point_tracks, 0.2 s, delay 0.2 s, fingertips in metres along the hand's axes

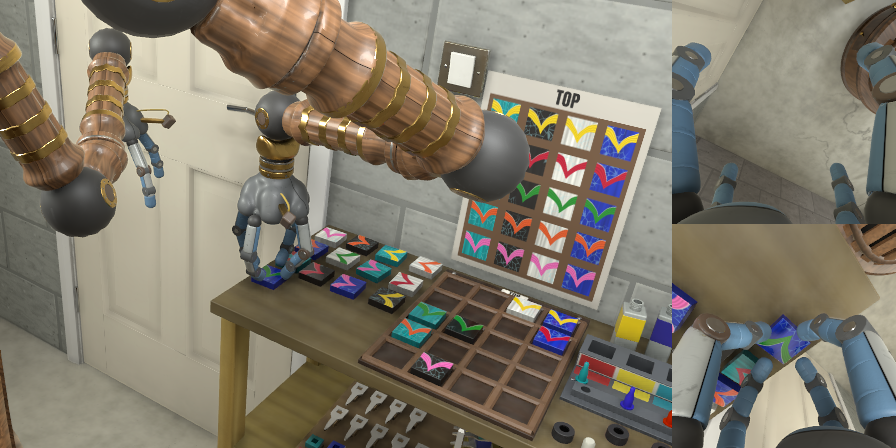R -120 73 1244, -10 89 44, -87 -29 40, 48, tips 0 -34 179, 34 0 179, 0 34 179, -34 0 179. L -465 -87 1447, -10 89 44, 78 34 -52, 195, tips 0 110 179, 110 0 179, 0 -110 179, -110 0 179. Base. Camera 1461, 10 -89 -44
0: (273.1, 203.5, 1.191)
1: (284.9, 268.8, 1.231)
2: (254.1, 257.1, 1.258)
3 thumb: (0.000, -0.034, 0.179)
4 index: (0.034, 0.000, 0.179)
5 middle: (0.000, 0.034, 0.179)
6 ring: (-0.034, 0.000, 0.179)
10: (113.5, 128.3, 1.394)
11: (148.4, 198.7, 1.391)
12: (85.9, 167.0, 1.503)
13 thumb: (0.000, 0.110, 0.179)
14 index: (0.110, 0.000, 0.179)
15 middle: (0.000, -0.110, 0.179)
16 ring: (-0.110, 0.000, 0.179)
base: (0.000, 0.000, 0.000)

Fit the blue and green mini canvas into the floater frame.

0: (271.3, 207.0, 1.196)
1: (279.4, 270.7, 1.238)
2: (256.1, 261.5, 1.260)
3 thumb: (0.000, -0.025, 0.179)
4 index: (0.026, 0.000, 0.179)
5 middle: (0.000, 0.025, 0.179)
6 ring: (-0.025, 0.000, 0.179)
10: (113.4, 128.4, 1.394)
11: (148.4, 198.8, 1.391)
12: (85.8, 167.0, 1.503)
